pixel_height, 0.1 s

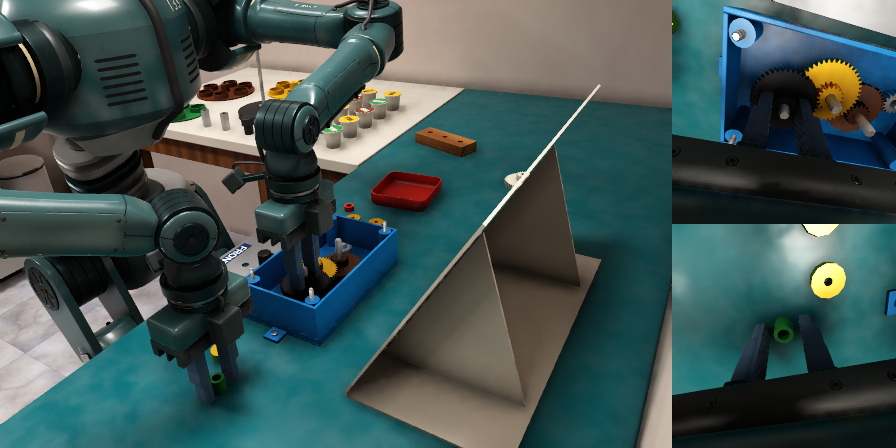R -172 470 487, -1 100 0, 55 0 84, 31. L -72 425 633, 0 100 0, 54 0 84, 24. Base. Camera 487, -3 49 87, 100 7 0

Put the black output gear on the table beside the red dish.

R216378017 L303266072500500500493 B500500500
